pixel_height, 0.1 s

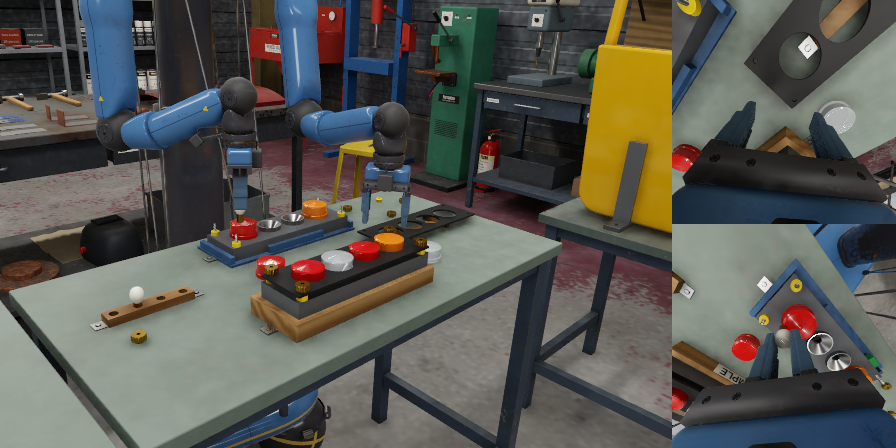R -191 402 1183, -1 100 0, -14 0 99, 21. L 124 449 1230, 0 100 0, 98 0 -21, 76. Base. Camera 525, 1 35 94, 100 -3 0

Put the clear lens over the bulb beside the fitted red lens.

R254196123500500499491 L404224068500500499500
